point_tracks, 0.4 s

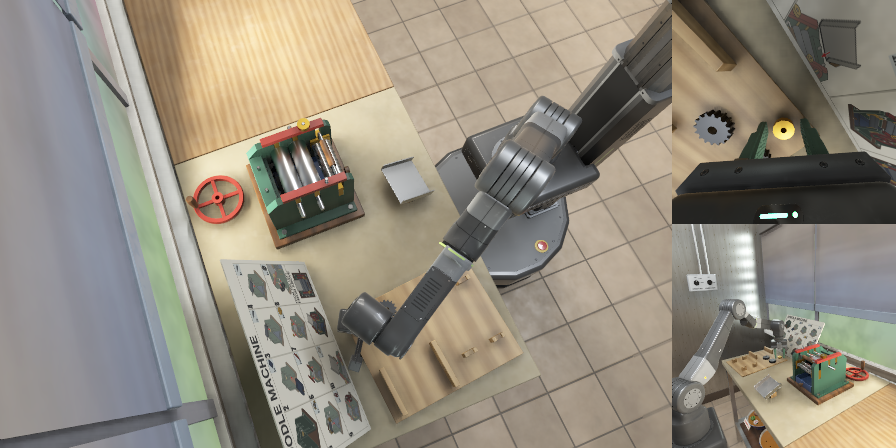R 64 248 1098, 3 31 95, -99 -13 8, 46. Base. Camera 1144, -3 -31 -95
0: (363.3, 322.0, 0.984)
1: (375.9, 329.6, 1.095)
2: (348.2, 325.4, 1.100)
base: (0.000, 0.000, 0.000)

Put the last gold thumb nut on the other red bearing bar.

0: (363.3, 322.0, 0.983)
1: (366.2, 328.2, 1.097)
2: (357.8, 326.9, 1.098)
